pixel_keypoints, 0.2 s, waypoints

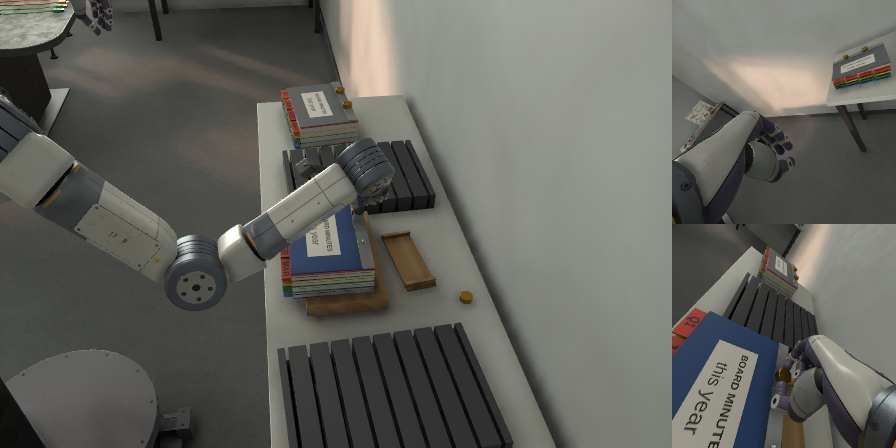R 45 -19 1124, 0 73 68, 12 -67 73, 9, tips 18 29 106, 18 63 108, 7 43 68, -10 40 61, -21 39 54. L -547 -459 1346, 11 66 74, -67 60 -44, 10, tips 15 -35 124, 21 -59 126, 4 -60 125, -12 -60 121, -28 -62 109. Base. Camera 818, 0 -76 -65

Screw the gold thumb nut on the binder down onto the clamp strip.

R523411500519489504526481496t501510495i502488494m500500497r500501497l500500499 L244137500260211499272200501t500500500i500500500m500500500r500500500l500500500
